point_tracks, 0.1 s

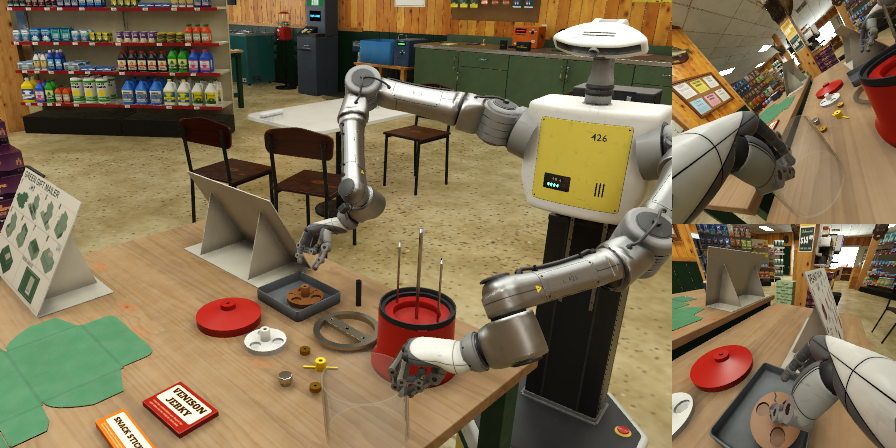R -76 104 1564, -34 94 -7, -77 -24 59, 22, tips 14 25 134, 16 78 136, 7 47 80, -11 44 71. L 128 295 1033, -34 82 46, 88 45 -15, 0, tips 17 -43 133, 26 -58 135, 6 -56 135, -11 -47 60. Base. Camera 794, 0 -93 -37
0: (321.9, 219.8, 1.572)
1: (312.7, 263.2, 1.552)
2: (301.3, 259.0, 1.576)
3: (0.014, 0.025, 0.134)
4: (0.016, 0.078, 0.136)
5: (0.007, 0.047, 0.080)
6: (-0.011, 0.044, 0.071)
10: (434.4, 338.7, 0.978)
11: (411.4, 390.1, 1.031)
12: (401.4, 384.6, 1.034)
13: (0.017, -0.043, 0.133)
14: (0.026, -0.058, 0.135)
15: (0.006, -0.056, 0.135)
16: (-0.011, -0.047, 0.060)
base: (0.000, 0.000, 0.000)

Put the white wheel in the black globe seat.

0: (316.9, 218.3, 1.531)
1: (307.5, 262.9, 1.510)
2: (295.8, 258.6, 1.535)
4: (0.017, 0.077, 0.136)
10: (434.9, 338.5, 0.977)
11: (411.5, 389.8, 1.031)
12: (401.5, 384.2, 1.034)
13: (0.014, -0.081, 0.112)
14: (0.020, -0.036, 0.123)
15: (0.005, -0.032, 0.117)
16: (-0.011, -0.046, 0.061)
